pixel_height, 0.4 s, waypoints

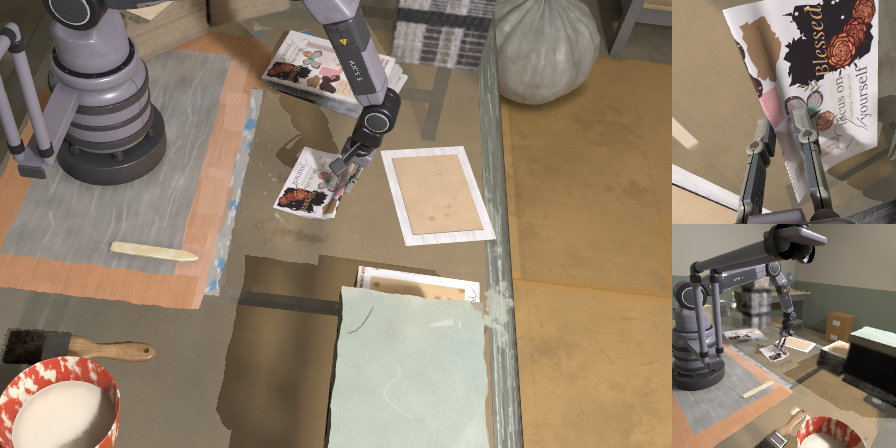R 97 1068 989, -23 97 8, -92 -24 30, 15. Camera 1094, 6 77 64, 100 -8 0

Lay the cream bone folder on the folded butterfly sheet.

R345171057500500500526
